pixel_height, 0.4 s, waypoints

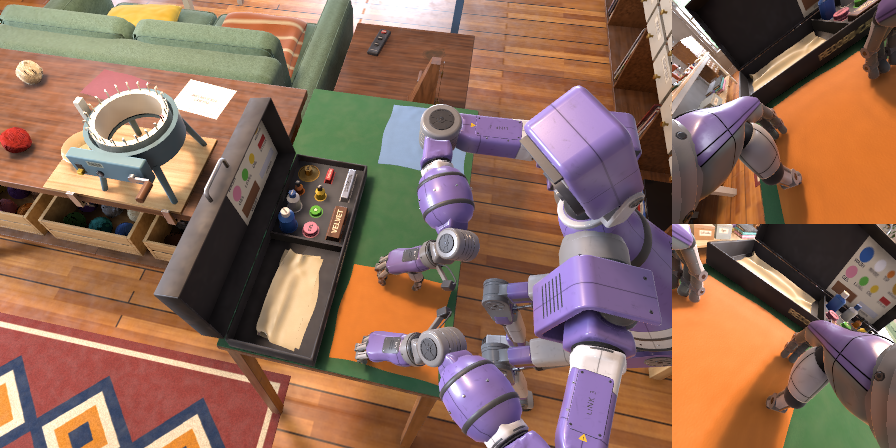R 109 1079 518, -2 100 -3, -97 -1 26, 63, tips 15 8 125, 21 85 126, 4 86 125, -12 86 122. L 63 1079 343, 0 100 4, 97 1 -26, 62, tips 15 -8 124, 21 -86 125, 4 -85 125, -13 -86 121. Base. Camera 1096, -4 84 54, 100 4 0

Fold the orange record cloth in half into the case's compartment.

R398283013500499499499t500501500i500500500m500500500r500500500 L383353013501499500499t500499500i500500500m500500500r500500500 B500500500
